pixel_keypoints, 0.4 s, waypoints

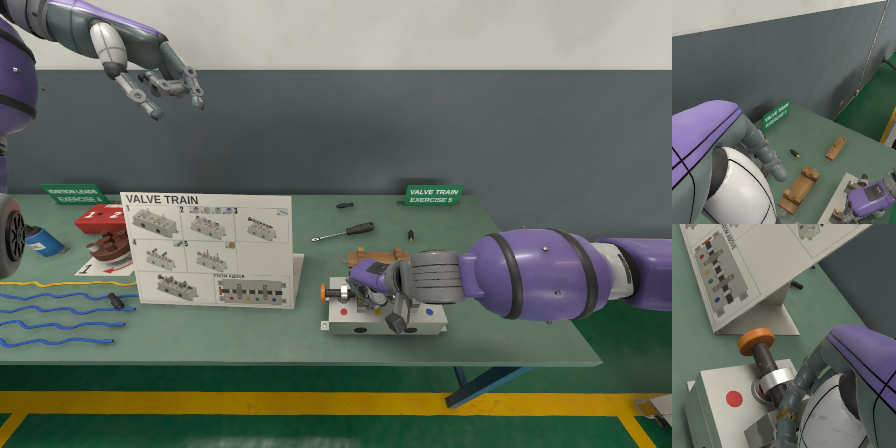R 60 170 508, -2 72 69, -67 -52 53, 0, tips 17 36 106, 19 55 108, 7 45 63, -10 42 56. L -224 -168 313, 49 84 22, -64 52 -57, 25, tips 15 -19 125, 15 -75 125, 6 -43 74, -10 -40 66. Base. Head 0 42. Camera 575, 0 -74 -67

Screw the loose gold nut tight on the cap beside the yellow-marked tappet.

R531565494526619490526602506t502507496i502490495m500500500r500500500 L280185501324325505354316497t500500500i500500500m500500500r500500500 B500500500 E500500
